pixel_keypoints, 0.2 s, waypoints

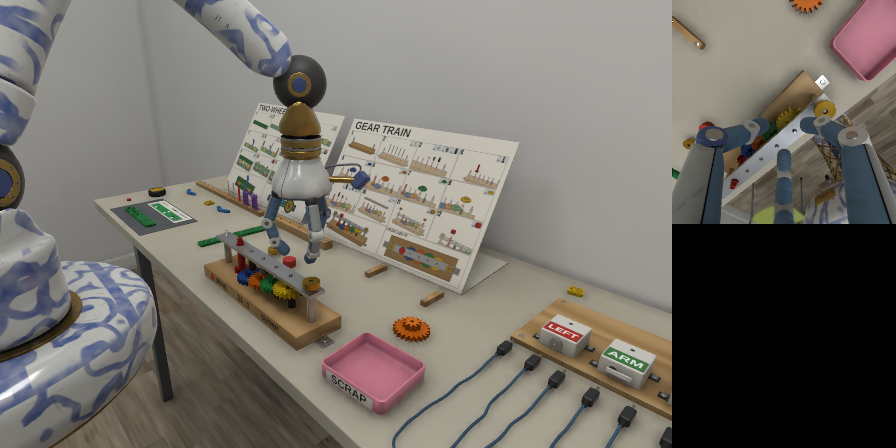R -53 37 692, -1 93 37, -57 30 -76, 42, tips 0 -29 147, 25 15 146, -25 14 147. Base. Camera 415, 1 -93 -37

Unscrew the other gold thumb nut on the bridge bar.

R472435451492542443453555464t500500500i500500500m500500500
